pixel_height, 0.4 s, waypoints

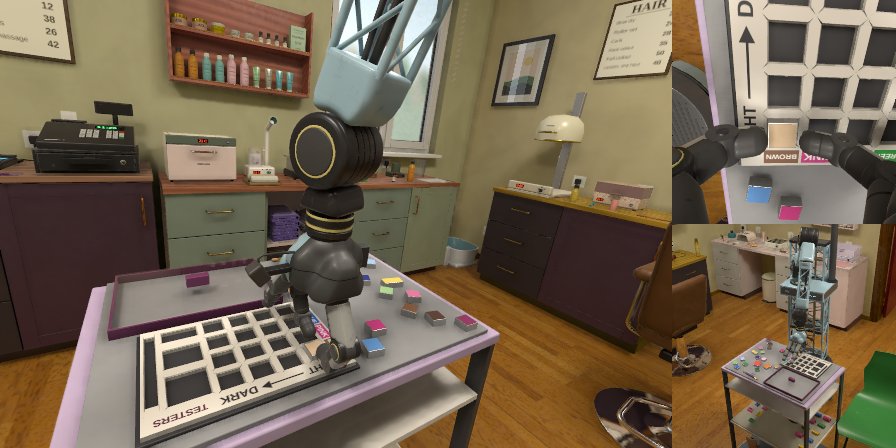R -5 299 388, -3 100 6, -50 -7 86, 27, tips 0 -26 158, 30 119 162, 0 24 160, -30 119 162. Base. Camera 329, 2 28 96, 100 -8 0

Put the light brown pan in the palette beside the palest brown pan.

R315336041500500500501t500500500i500505495m500500500r500504496 B500500500
